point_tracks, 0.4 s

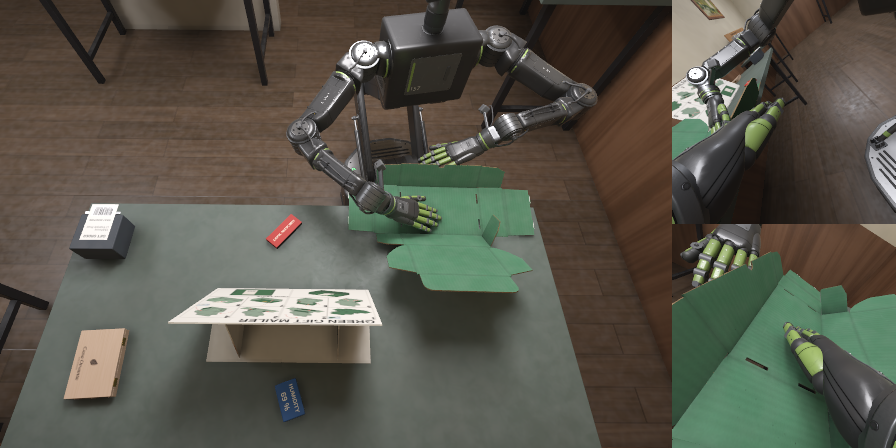R 210 -31 1134, 6 24 97, 99 8 -9, 31, tips 55 103 75, 26 143 98, 4 156 98, -19 146 96, -40 124 84. L 364 -194 1206, -20 49 85, 96 -9 28, 30, tips 56 -104 75, 27 -143 97, 5 -154 102, -17 -144 98, -39 -123 86. Base. Camera 1763, 1 -46 -89
0: (406.6, 201.6, 1.018)
1: (393.5, 212.4, 1.136)
2: (409.9, 213.6, 1.132)
3: (0.055, 0.103, 0.075)
4: (0.026, 0.143, 0.098)
5: (0.004, 0.156, 0.098)
6: (-0.019, 0.146, 0.096)
7: (-0.040, 0.124, 0.084)
10: (461.8, 140.5, 1.104)
11: (450.3, 164.7, 1.213)
12: (437.2, 165.3, 1.199)
13: (0.056, -0.104, 0.075)
14: (0.027, -0.143, 0.097)
15: (0.005, -0.154, 0.102)
16: (-0.017, -0.144, 0.098)
17: (-0.039, -0.123, 0.086)
base: (0.000, 0.000, 0.000)

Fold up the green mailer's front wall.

0: (407.1, 203.8, 1.028)
1: (394.2, 213.4, 1.146)
2: (405.4, 214.6, 1.145)
4: (0.027, 0.145, 0.094)
5: (0.002, 0.143, 0.113)
6: (-0.020, 0.136, 0.106)
10: (464.8, 154.2, 1.074)
11: (453.8, 177.2, 1.184)
12: (440.0, 178.0, 1.172)
15: (0.004, -0.153, 0.102)
17: (-0.040, -0.122, 0.085)
